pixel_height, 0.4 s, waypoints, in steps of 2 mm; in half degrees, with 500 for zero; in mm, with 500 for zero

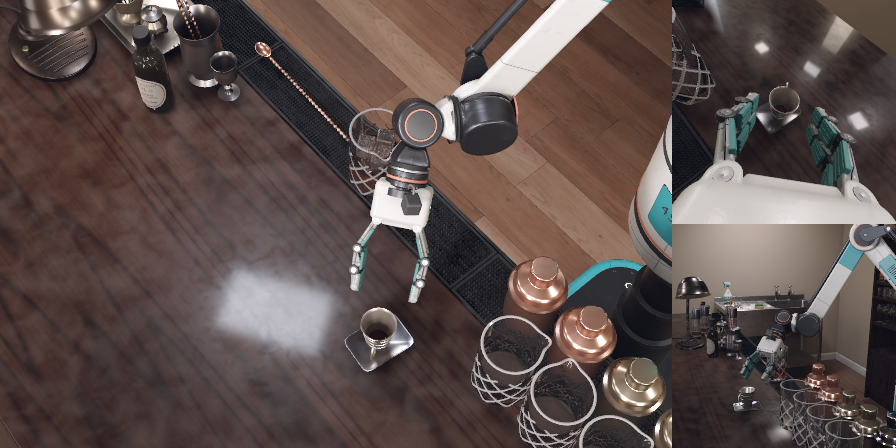R 56 1377 690, -18 65 -74, -97 -1 23, 78. Camera 2531, -1 87 50, 100 2 0

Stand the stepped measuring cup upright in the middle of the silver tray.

R390256597500500500500
